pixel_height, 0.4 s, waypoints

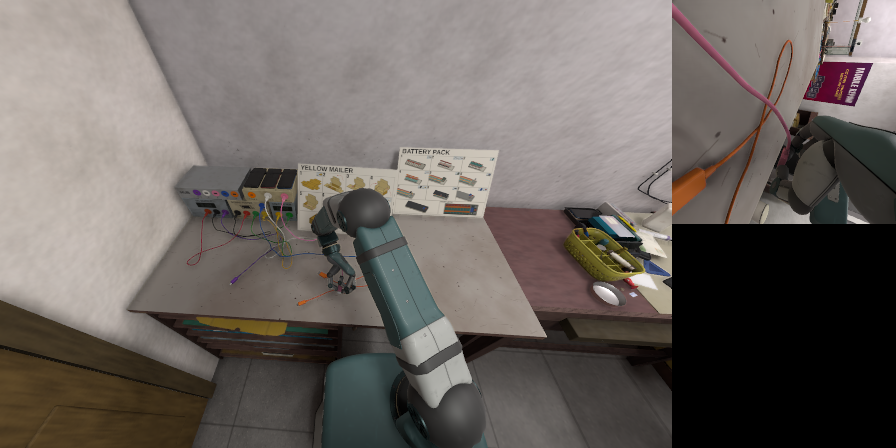R 8 720 342, -27 65 -71, 95 5 -32, 2, tips 17 35 106, 18 61 107, 6 45 63. Base. Camera 756, 0 74 68, 100 0 0

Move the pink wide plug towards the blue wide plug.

R345281078516478550498t502512494i502487494m500500499 B500500500
